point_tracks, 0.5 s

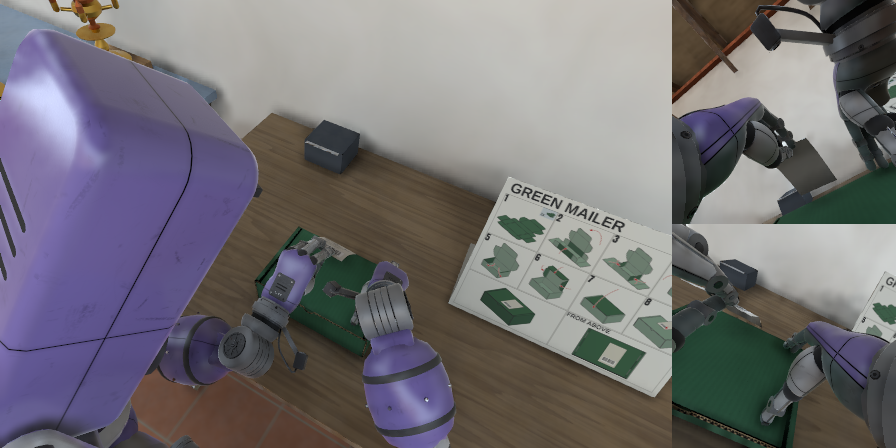R 66 140 794, -21 49 84, 49 -69 53, 96, tips 16 -12 123, 23 106 124, 6 107 125, -10 40 66. L -22 51 754, 43 -39 81, -23 82 52, 0, tips 15 -41 123, 26 -50 124, 6 -50 125, -10 -43 56. Base. Camera 788, 6 -63 -77
0: (388.5, 270.3, 0.693)
1: (355.0, 318.5, 0.764)
2: (381.7, 272.0, 0.825)
3: (0.016, -0.012, 0.123)
4: (0.023, 0.106, 0.124)
5: (0.006, 0.107, 0.125)
6: (-0.010, 0.040, 0.066)
10: (289.1, 283.7, 0.656)
11: (321.8, 254.7, 0.759)
12: (324.1, 246.3, 0.748)
13: (0.015, -0.041, 0.123)
14: (0.026, -0.050, 0.124)
15: (0.006, -0.050, 0.125)
16: (-0.010, -0.043, 0.056)
base: (0.000, 0.000, 0.000)

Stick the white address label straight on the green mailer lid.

0: (388.9, 271.1, 0.700)
1: (354.8, 319.8, 0.767)
2: (381.3, 274.3, 0.831)
3: (0.015, -0.012, 0.123)
4: (0.023, 0.106, 0.125)
5: (0.004, 0.106, 0.127)
6: (-0.010, 0.040, 0.067)
10: (289.9, 295.7, 0.645)
11: (323.3, 264.4, 0.747)
12: (325.6, 256.0, 0.736)
13: (0.017, -0.071, 0.107)
14: (0.019, -0.037, 0.117)
15: (0.005, -0.033, 0.113)
16: (-0.010, -0.042, 0.055)
